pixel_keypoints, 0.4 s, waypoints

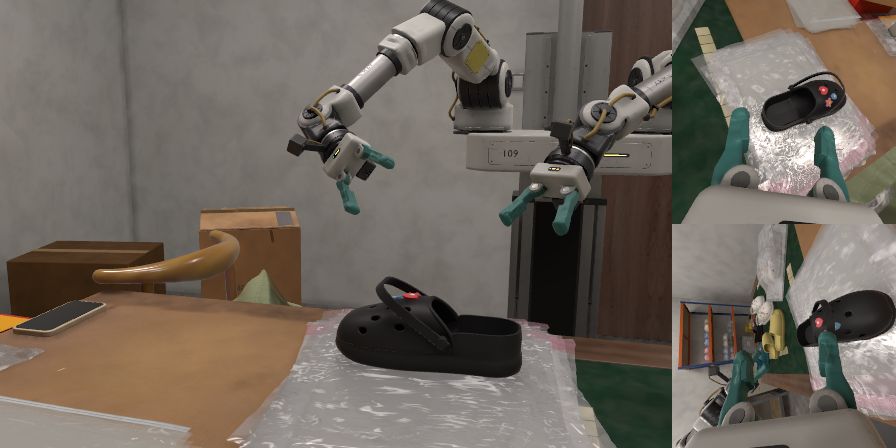R 48 -59 971, 38 57 -73, -57 77 29, 72. L 274 -5 899, -60 72 -35, -62 -14 77, 72. Camera 376, 0 -98 -18

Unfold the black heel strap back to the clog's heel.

R500467516548495518513564517 L731498517665579517720599518
